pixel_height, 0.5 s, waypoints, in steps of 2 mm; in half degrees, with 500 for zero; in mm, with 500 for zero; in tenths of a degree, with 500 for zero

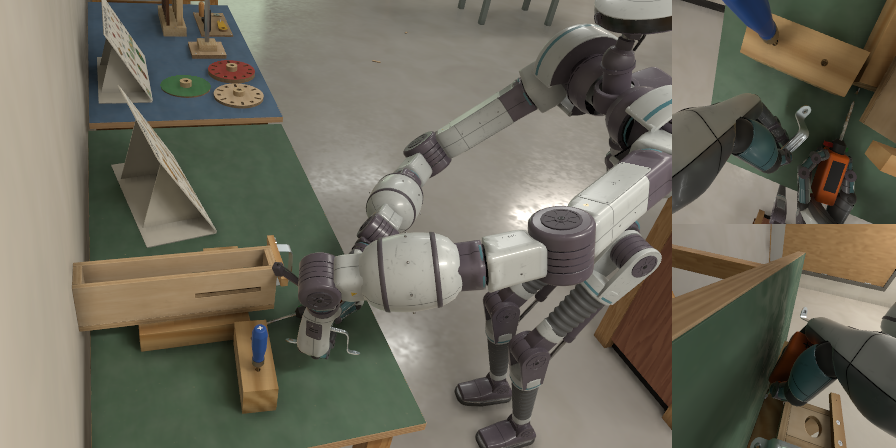R 83 1050 1065, -87 39 -31, 33 -2 -94, 36, tips 26 30 154, 30 87 155, 6 85 154. L 106 1004 955, 33 61 72, 14 -79 60, 1, tips 22 -47 153, 29 -69 155, 6 -69 154. Base. Camera 1888, 8 60 80, 99 -13 0

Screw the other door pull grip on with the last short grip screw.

R317306420500501500485t500528492i499482495m500493498 L325328442500500500499t503477491i500515494m500508496 B500500500
